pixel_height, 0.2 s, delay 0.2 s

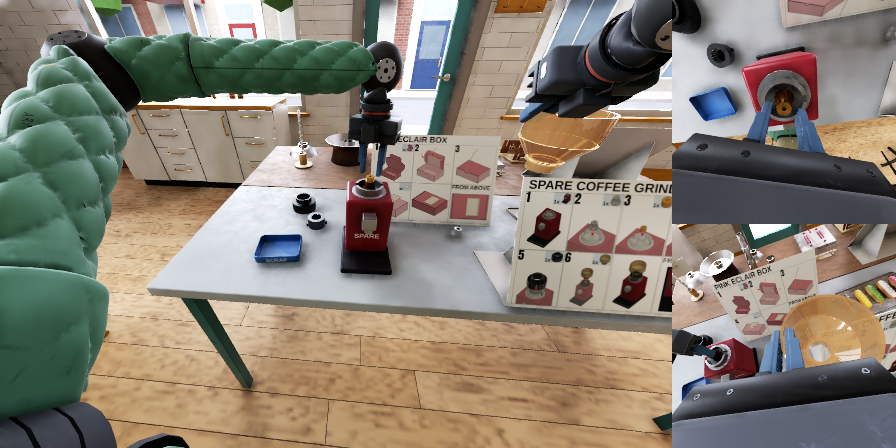R 334 79 417, 15 60 79, 98 0 -19, 7. L 88 229 538, 0 100 0, 89 0 -45, 33. Camera 479, 0 60 80, 100 0 0

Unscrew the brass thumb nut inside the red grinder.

R532113400500500500493 L369175233500500500501
